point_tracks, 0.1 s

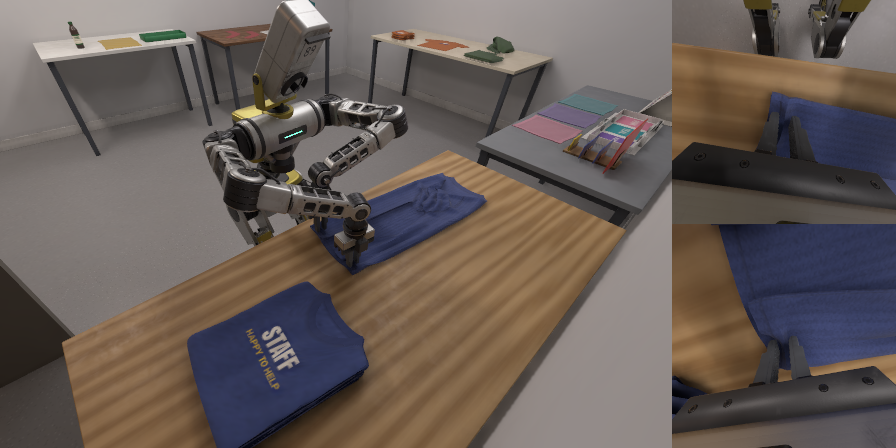R 51 113 977, -2 76 65, 83 -35 43, 15. L -52 10 1091, -3 76 65, 83 -35 44, 16. Base. Camera 1540, 2 -76 -65
0: (353.9, 230.8, 0.898)
1: (347.0, 262.1, 0.969)
2: (356.3, 257.5, 0.984)
10: (319.7, 197.6, 1.012)
11: (324.1, 224.1, 1.099)
12: (315.3, 227.7, 1.083)
base: (0.000, 0.000, 0.000)

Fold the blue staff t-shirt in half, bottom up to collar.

0: (353.6, 231.8, 0.899)
1: (346.6, 262.9, 0.971)
2: (355.8, 258.3, 0.986)
10: (320.0, 198.4, 1.015)
11: (324.4, 224.7, 1.101)
12: (315.8, 228.3, 1.086)
